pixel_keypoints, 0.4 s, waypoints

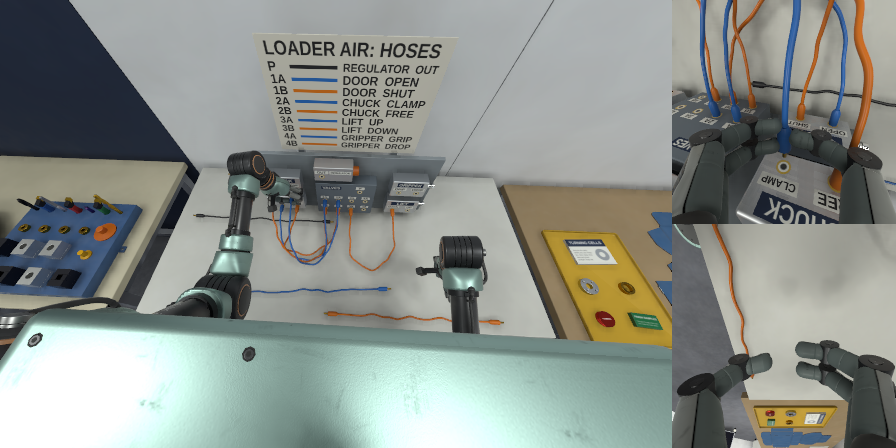R 321 171 664, 26 48 84, -3 -86 50, 22, tips 0 -20 130, 12 19 131, -12 19 131. L -150 -78 775, 31 29 91, -95 8 30, 7, tips 0 13 130, 12 -10 131, -12 -11 132. Base. Camera 787, 0 -50 -87

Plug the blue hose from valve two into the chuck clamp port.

R613566500608597497604572503t500500501i500501500m500500500 L436435501453460498457460502t500485490i500512493m500514492 B500500500
